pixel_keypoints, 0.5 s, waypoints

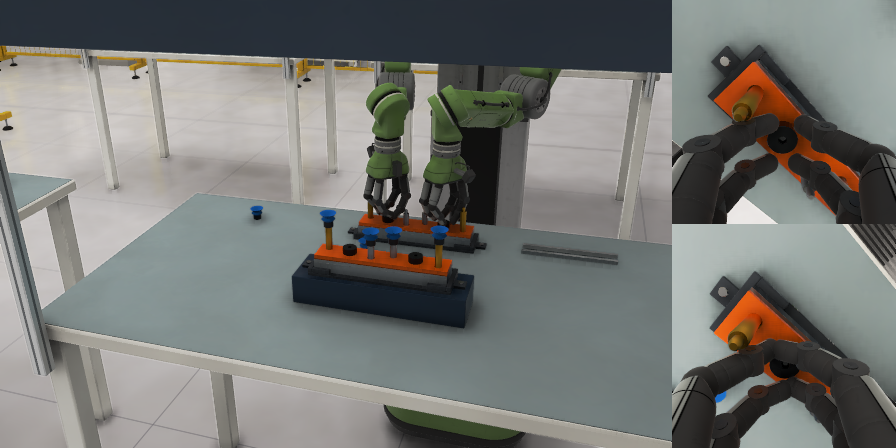R 120 -30 1624, 3 91 42, 90 -20 38, 0, tips 18 -10 146, 18 -2 142, -18 7 147, -18 -1 142. L 243 -17 1581, 3 91 42, -88 22 -42, 11, tips 19 15 145, 18 -12 147, -18 -12 145, -18 12 146. Base. Camera 726, -3 -91 -42

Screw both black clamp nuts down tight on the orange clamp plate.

R550410501t500501499i500505502m500497498r500495502 L608414500599494493613482508t500511501i500486499m500485501r500514501 B500500500
